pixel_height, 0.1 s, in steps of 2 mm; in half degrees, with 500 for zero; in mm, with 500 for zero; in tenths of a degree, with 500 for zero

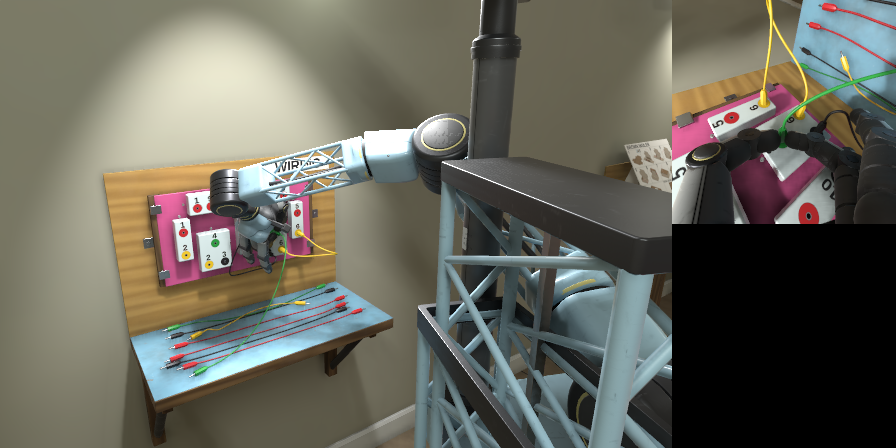R -168 378 1171, 24 58 78, -48 77 -43, 4, tips 0 -16 159, 30 94 176, 0 11 162, -30 95 177. Base. Camera 1342, 0 29 96, 100 1 0

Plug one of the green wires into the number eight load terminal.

R274232482500500500496t500516490i500500500m500473480r500500500
